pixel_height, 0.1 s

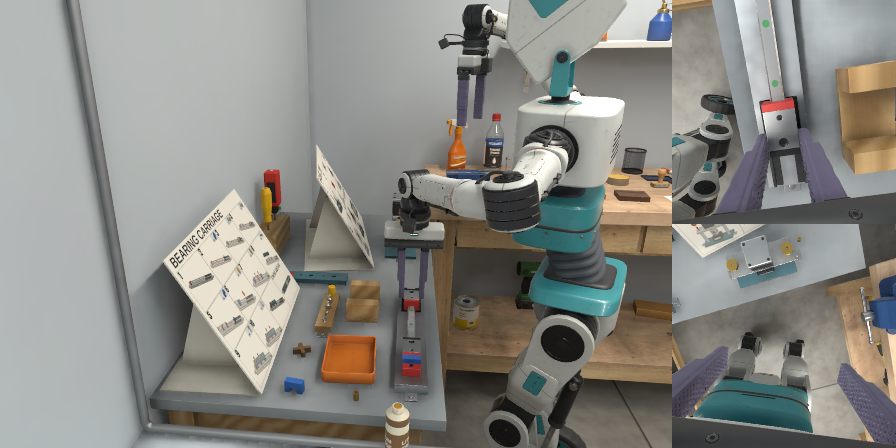R 365 236 1473, 0 100 0, 52 0 85, 128. L 166 576 1106, -1 100 0, -99 -1 13, 34. Base. Camera 623, -1 34 94, 100 2 0

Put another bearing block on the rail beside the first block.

R469117387 L411294046500500500466
